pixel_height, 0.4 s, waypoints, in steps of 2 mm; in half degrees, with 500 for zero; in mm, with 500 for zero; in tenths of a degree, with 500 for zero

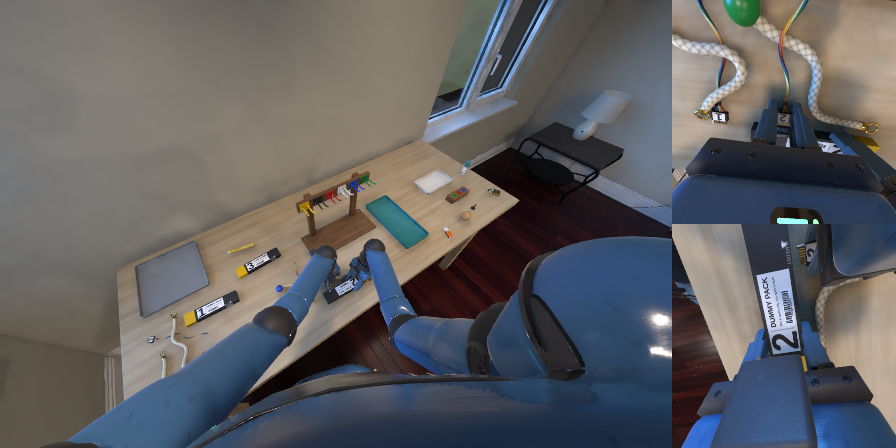R 74 905 393, -30 94 -17, -50 0 86, 48. L -36 904 396, 0 100 1, 87 0 49, 21. Base. Camera 1764, 0 79 62, 100 0 0

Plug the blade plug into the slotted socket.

R352282429500500500490 L327283430500501500479
